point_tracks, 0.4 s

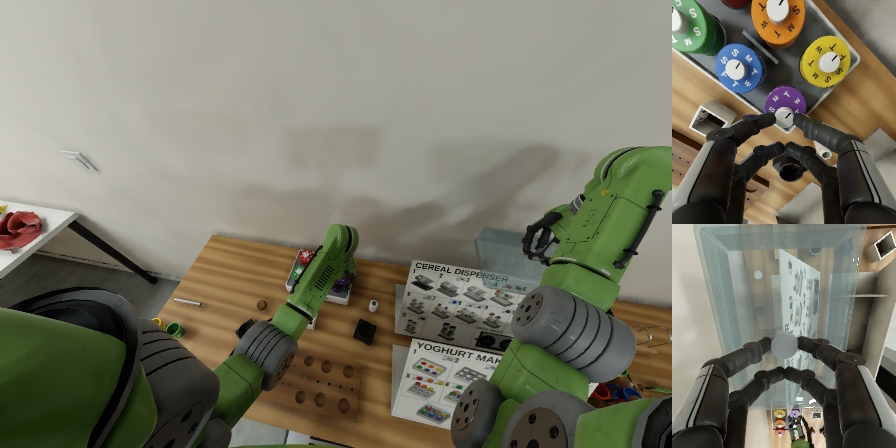R 509 72 571, 0 64 77, -21 75 -63, 24, tips 18 -19 146, 18 20 146, -18 6 142, -18 -5 142. L 16 203 795, 0 64 77, 90 -33 27, 17, tips 18 17 147, 18 -16 147, -18 -6 143, -18 9 144. Base. Camera 876, 0 -64 -77
0: (572.8, 220.7, 0.479)
1: (531.5, 244.3, 0.585)
2: (537.5, 258.5, 0.558)
3: (0.018, -0.019, 0.146)
4: (0.018, 0.020, 0.146)
5: (-0.018, 0.006, 0.142)
6: (-0.018, -0.005, 0.142)
10: (339.9, 263.1, 0.703)
11: (344.0, 278.0, 0.800)
12: (334.7, 282.2, 0.790)
13: (0.018, 0.017, 0.147)
14: (0.018, -0.016, 0.147)
15: (-0.018, -0.006, 0.143)
16: (-0.018, 0.009, 0.144)
base: (0.000, 0.000, 0.000)

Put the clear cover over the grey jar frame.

0: (572.4, 220.3, 0.479)
1: (532.3, 246.4, 0.580)
2: (536.3, 255.7, 0.562)
3: (0.018, -0.001, 0.139)
4: (0.018, -0.005, 0.136)
5: (-0.018, -0.003, 0.137)
6: (-0.018, 0.004, 0.137)
10: (339.7, 265.8, 0.720)
11: (342.0, 280.9, 0.815)
12: (336.4, 283.4, 0.809)
13: (0.018, 0.010, 0.144)
14: (0.018, -0.006, 0.143)
15: (-0.018, -0.005, 0.143)
16: (-0.018, 0.009, 0.143)
